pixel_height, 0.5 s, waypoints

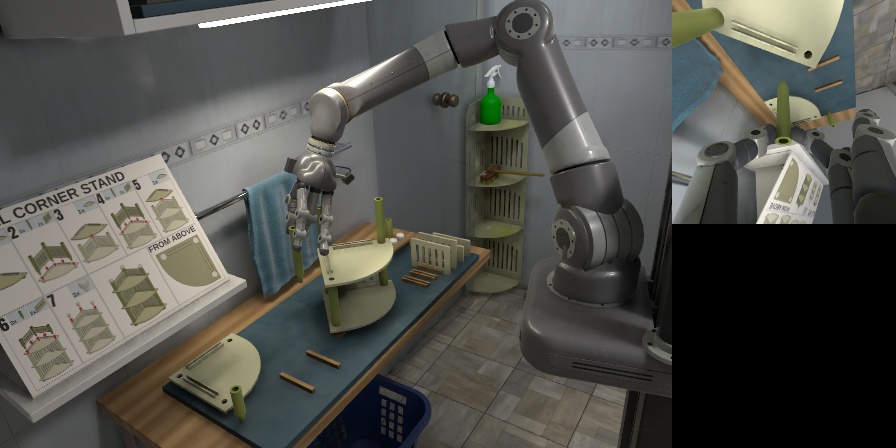R -138 501 1092, -39 90 -17, 41 0 -91, 16, tips 0 -21 175, 30 102 174, 0 18 178, -30 95 176. Base. Camera 802, -4 42 91, 100 9 0

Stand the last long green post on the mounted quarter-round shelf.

R324211337500513500485t500505498i500507496m500493498r500500500 B500500500
